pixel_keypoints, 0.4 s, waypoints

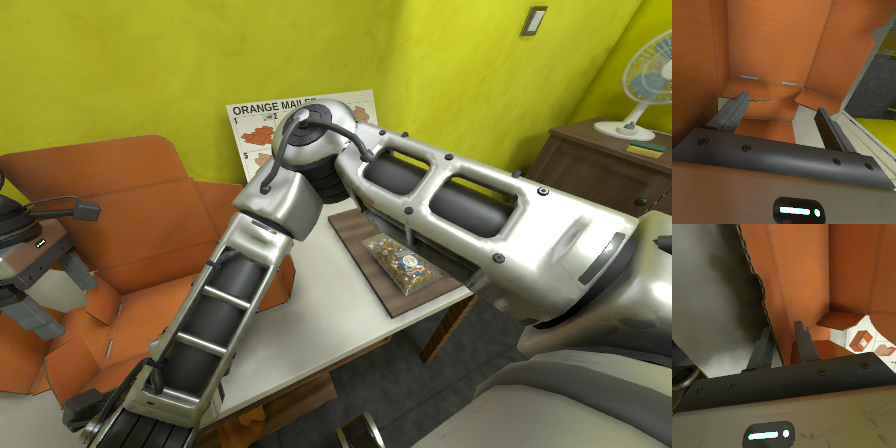R -208 193 383, -28 9 96, -28 -96 1, 30. L -413 124 365, 9 86 51, 38 44 -81, 92. Base. Head -26 42. Camera 438, 0 -74 -67

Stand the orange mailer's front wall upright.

R349723529377688521368646521 L181529522214669501256589515 B500500500
